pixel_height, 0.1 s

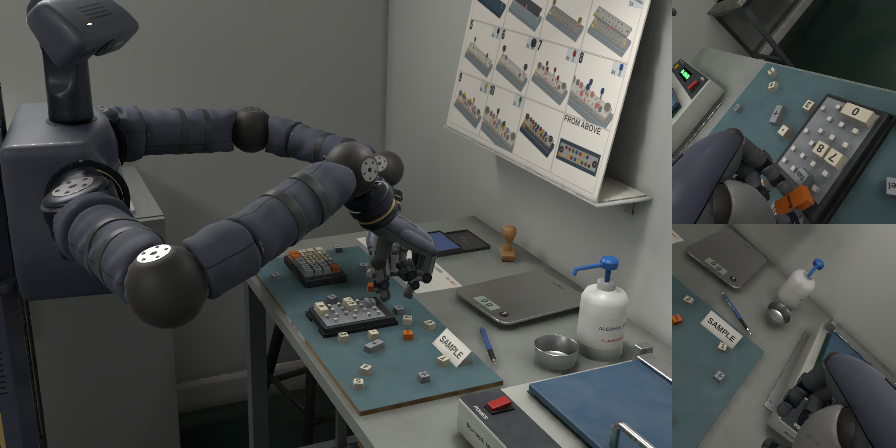R 94 571 1194, -8 100 -3, 90 9 43, 12, tips 15 28 124, 15 66 126, 6 43 74, -10 40 66, -21 39 60. L 84 730 1561, 1 100 0, 1 0 100, 5, tips 15 -33 124, 16 -62 125, 7 -44 73, -9 -41 64, -22 -39 58. Base. Camera 793, 0 36 93, 100 -1 0

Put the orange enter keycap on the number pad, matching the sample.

R396290223500500500499t500500500i500500500m500500500r500500500l500500500 L356291067500478501498t500498500i500501499m500500500r500500500l500500501 B500500500
